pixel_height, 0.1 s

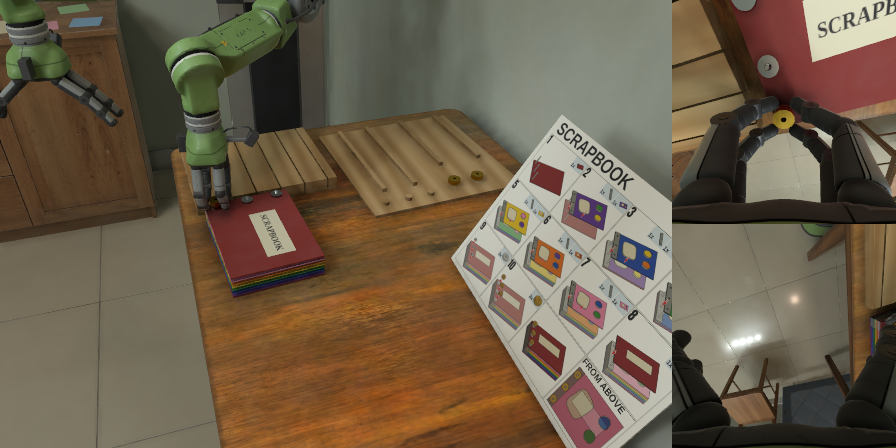R -491 456 918, 0 100 0, 100 0 4, 126, tips 18 -100 127, 18 103 129, -18 101 129, -18 -103 128. L -224 591 884, 0 100 0, 6 0 -100, 12, tips 19 14 147, 18 -14 146, -18 -14 147, -18 15 147. Base. Camera 654, 0 59 81, 100 0 0

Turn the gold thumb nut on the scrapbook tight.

R057124197t500499499i500500500m500501500r500500500 L215198062500444500501t500500500i500500500m500500500r500500499 B500500500
